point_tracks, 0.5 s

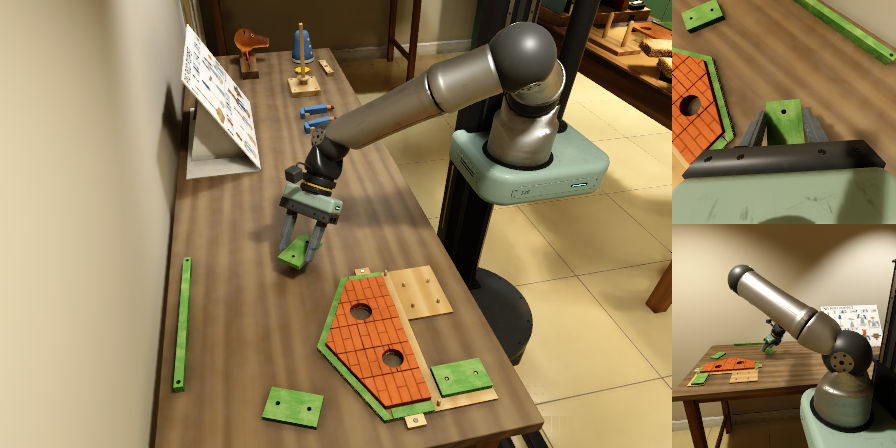R -78 52 940, -31 94 11, -86 -33 40, 51. Base. Camera 690, 0 -77 -63
0: (314.0, 191.5, 0.927)
1: (310.4, 255.5, 0.926)
2: (281.0, 243.0, 0.954)
base: (0.000, 0.000, 0.000)

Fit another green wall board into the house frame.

0: (386.1, 202.8, 0.888)
1: (363.4, 264.4, 0.898)
2: (344.7, 246.5, 0.937)
